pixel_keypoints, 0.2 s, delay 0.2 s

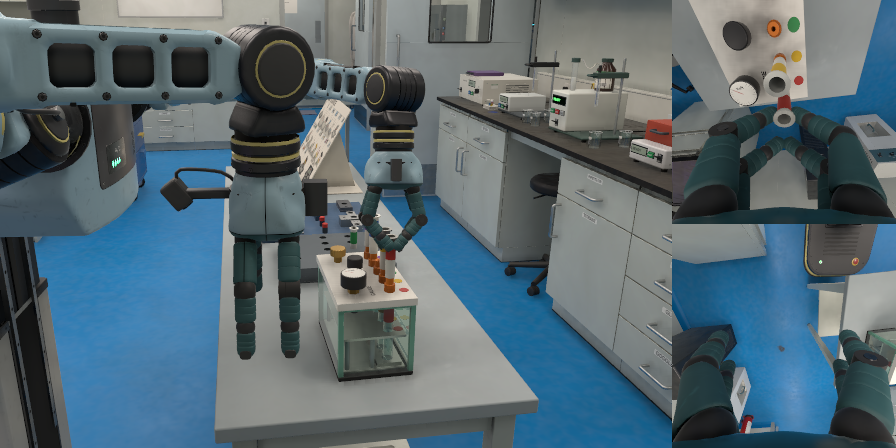R -61 78 587, 0 95 32, -6 -32 95, 112, tips 19 -66 131, 19 66 131, -19 66 131, -19 -66 131. L 83 27 922, 0 99 11, 100 0 1, 10, tips 19 13 131, 19 -13 131, -19 -7 128, -19 7 128. Base. Camera 540, 0 -95 -32

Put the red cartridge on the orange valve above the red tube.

R430439500432675500436581500 L556405500567525500543525500t500503500i500497500m500497500r500503500
